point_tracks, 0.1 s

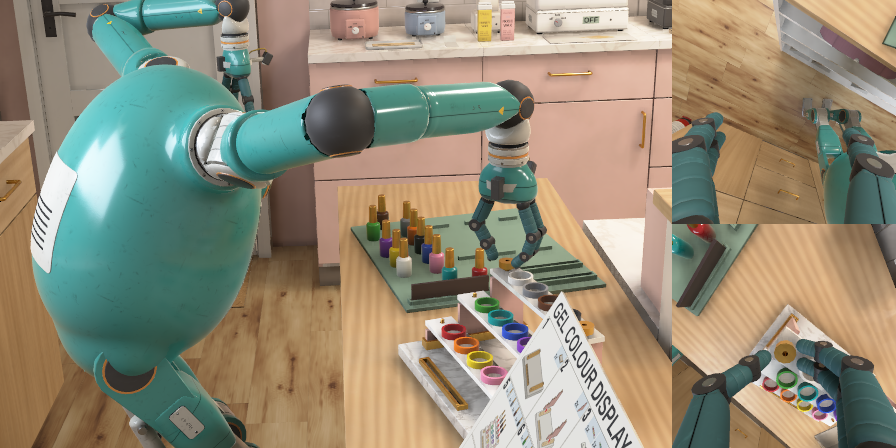R 262 45 1572, 4 94 34, 84 16 -52, 27, tips 0 -23 145, 12 21 146, -12 21 147. L -208 -237 2223, 4 94 34, 42 29 -86, 126, tips 0 75 145, 12 -74 147, -12 -74 147. Base. Camera 750, -4 -94 -34
0: (506.8, 178.2, 1.530)
1: (491.4, 250.0, 1.584)
2: (519.7, 255.2, 1.559)
3: (0.000, -0.023, 0.145)
4: (0.012, 0.021, 0.146)
5: (-0.012, 0.021, 0.147)
10: (235.3, 59.5, 2.182)
11: (251.0, 121.3, 2.160)
12: (228.4, 107.7, 2.285)
13: (0.000, 0.075, 0.145)
14: (0.012, -0.074, 0.147)
15: (-0.012, -0.074, 0.147)
base: (0.000, 0.000, 0.000)

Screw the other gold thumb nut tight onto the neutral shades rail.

0: (507.2, 178.5, 1.529)
1: (490.4, 253.0, 1.572)
2: (521.3, 252.7, 1.568)
10: (235.4, 59.5, 2.182)
11: (251.0, 121.3, 2.160)
12: (228.5, 107.7, 2.285)
